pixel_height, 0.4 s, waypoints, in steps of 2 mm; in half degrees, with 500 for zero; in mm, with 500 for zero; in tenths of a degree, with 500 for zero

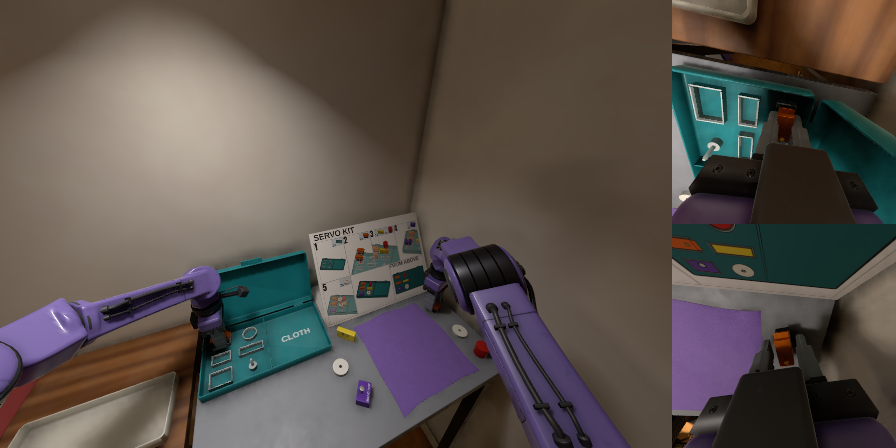R 330 597 546, 1 100 0, 78 0 63, 34. L -331 592 412, 0 100 0, -40 0 92, 19. Base. Camera 1426, 0 47 88, 100 0 0

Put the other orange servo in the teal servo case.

R432301417500500500466 L219336419500500500510 B500500500
